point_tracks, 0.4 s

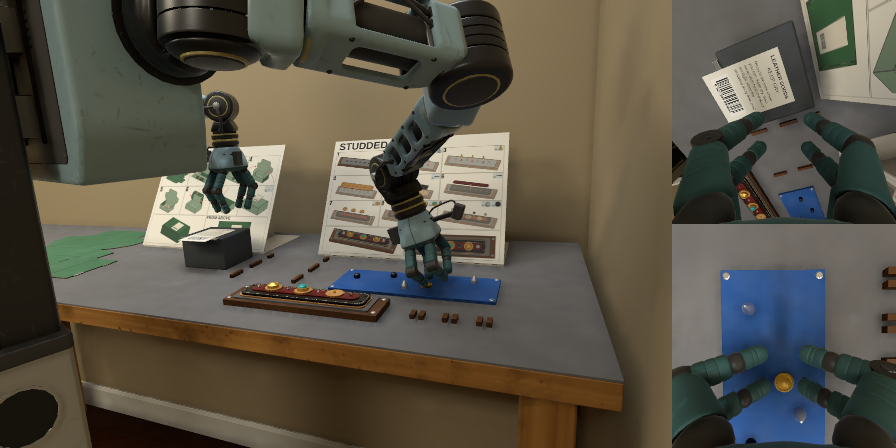R 185 107 809, 38 92 5, -40 21 -89, 26, tips 19 -21 109, 19 21 109, -19 21 109, -19 -21 109. L -240 -44 1047, 6 98 20, 69 -19 70, 40, tips 19 28 131, 19 -28 131, -19 -28 131, -19 28 131. Base. Camera 293, -6 -98 -20
0: (413.7, 220.5, 0.803)
1: (440.7, 278.4, 0.829)
2: (435.8, 286.7, 0.788)
3: (0.019, -0.021, 0.109)
4: (0.019, 0.021, 0.109)
5: (-0.019, 0.021, 0.109)
6: (-0.019, -0.021, 0.109)
10: (225.8, 151.7, 1.023)
11: (242.3, 201.9, 1.068)
12: (220.4, 206.0, 1.026)
13: (0.019, 0.028, 0.131)
14: (0.019, -0.028, 0.131)
15: (-0.019, -0.028, 0.131)
16: (-0.019, 0.028, 0.131)
base: (0.000, 0.000, 0.000)

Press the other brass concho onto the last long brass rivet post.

0: (413.6, 222.4, 0.804)
1: (440.4, 280.3, 0.829)
2: (435.8, 288.4, 0.791)
3: (0.019, -0.019, 0.109)
4: (0.019, 0.018, 0.109)
5: (-0.019, 0.018, 0.109)
6: (-0.019, -0.018, 0.109)
10: (225.8, 151.7, 1.023)
11: (242.3, 201.8, 1.068)
12: (220.3, 206.0, 1.026)
